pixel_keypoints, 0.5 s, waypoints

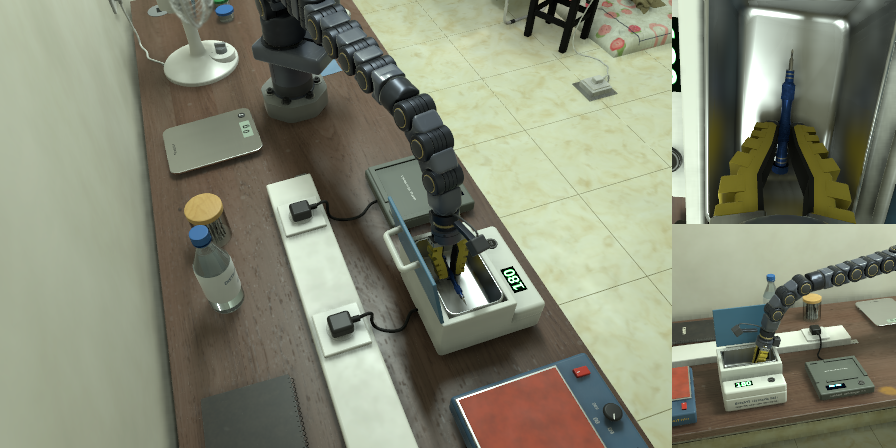R 194 73 929, 17 83 53, -95 27 -13, 4. Camera 854, -8 -64 -76

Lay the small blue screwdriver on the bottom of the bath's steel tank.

R607477505622559506601569503
